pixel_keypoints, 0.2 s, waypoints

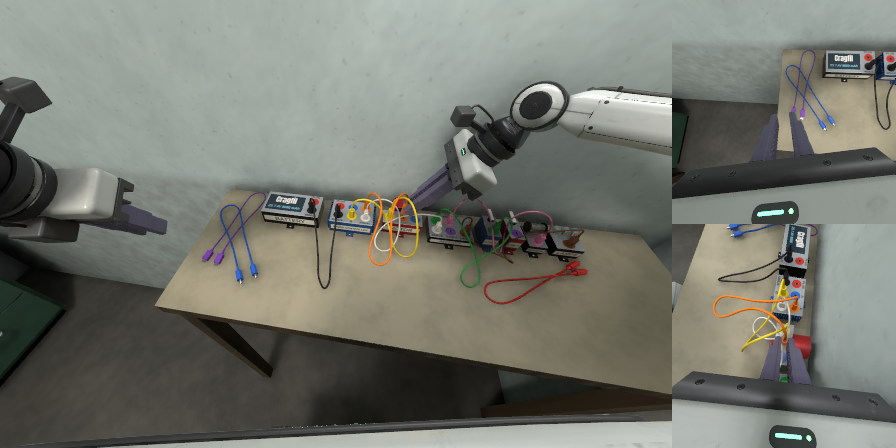R 164 -39 535, -50 49 71, 16 -76 63, 11. L -304 4 396, -2 22 98, 100 -3 3, 21. Base. Head -2 50. Camera 1339, 0 -65 -76

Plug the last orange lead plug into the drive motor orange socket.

R620418498573476505573467492 L238469499326501500301503500 B500500501
